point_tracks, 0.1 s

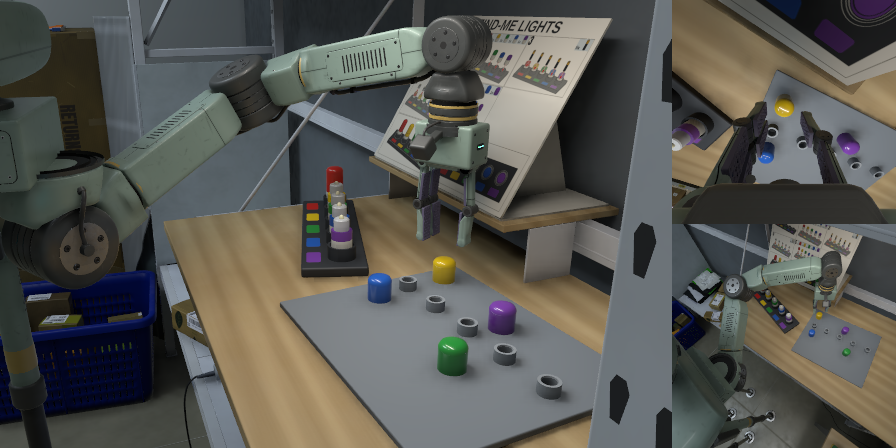R 153 6 863, 0 94 33, 77 21 -60, 43. Base. Camera 376, -1 -94 -33
0: (450.3, 141.8, 0.824)
1: (425.6, 222.7, 0.882)
2: (465.6, 232.3, 0.844)
base: (0.000, 0.000, 0.000)

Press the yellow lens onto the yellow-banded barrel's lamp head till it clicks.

0: (449.3, 152.8, 0.829)
1: (425.2, 232.7, 0.887)
2: (464.9, 242.6, 0.849)
